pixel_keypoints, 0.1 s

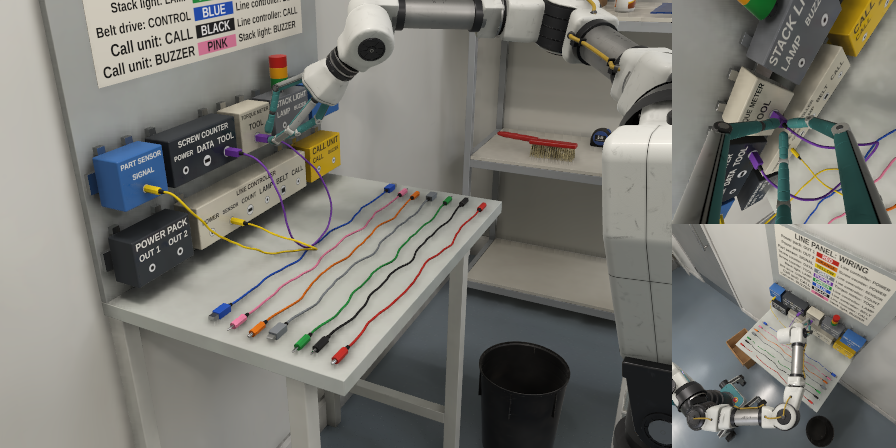R -122 -176 1318, -62 50 61, 60 80 -4, 13, tips 0 -14 199, 11 6 198, -11 6 198. Base. Camera 584, -4 -91 -41

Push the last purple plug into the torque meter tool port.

R483293484440339485452363485t500498501i504503502m498502501 B500500500
